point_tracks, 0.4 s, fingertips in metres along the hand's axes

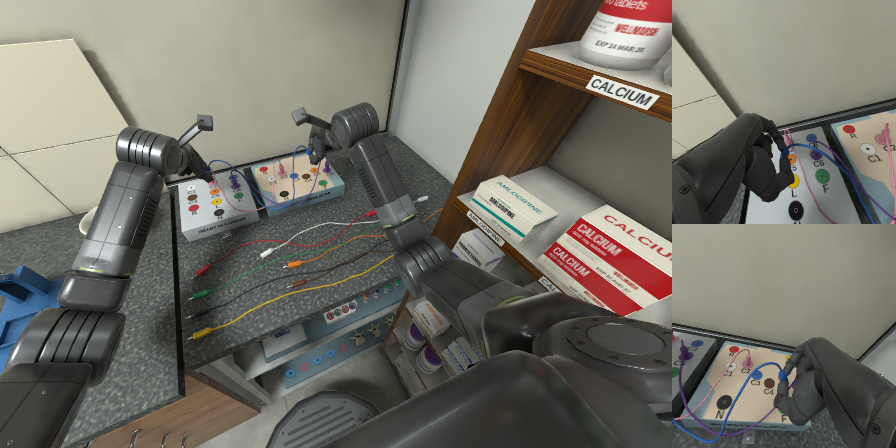R -67 -179 685, -39 51 76, -13 -85 51, 2, tips 17 34 106, 18 58 107, 6 45 63, -10 43 56, -22 42 51. L -325 -127 653, 20 38 90, 60 68 -42, 2, tips 17 -34 106, 20 -58 108, 7 -45 62, -10 -43 56, -22 -42 51. Base. Camera 537, 0 -66 -75
0: (326.3, 119.3, 0.594)
1: (310.2, 159.2, 0.680)
2: (309.5, 153.2, 0.691)
3 thumb: (0.017, 0.034, 0.106)
4 index: (0.018, 0.058, 0.107)
5 middle: (0.006, 0.045, 0.063)
6 ring: (-0.010, 0.043, 0.056)
7 little: (-0.022, 0.042, 0.051)
10: (171.0, 141.8, 0.545)
11: (209.4, 175.8, 0.648)
12: (206.0, 170.7, 0.658)
13 thumb: (0.017, -0.034, 0.106)
14 index: (0.020, -0.058, 0.108)
15 middle: (0.007, -0.045, 0.062)
16 ring: (-0.010, -0.043, 0.056)
17 little: (-0.022, -0.042, 0.051)
base: (0.000, 0.000, 0.000)

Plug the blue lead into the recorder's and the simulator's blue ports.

0: (317.2, 116.5, 0.632)
1: (293.3, 151.4, 0.704)
2: (294.1, 147.0, 0.716)
3 thumb: (0.018, 0.043, 0.101)
4 index: (0.020, 0.050, 0.103)
5 middle: (0.006, 0.044, 0.063)
10: (178.9, 130.8, 0.585)
11: (220.3, 156.6, 0.691)
12: (216.1, 153.5, 0.699)
13 thumb: (0.019, -0.044, 0.101)
14 index: (0.021, -0.049, 0.103)
16 ring: (-0.010, -0.043, 0.055)
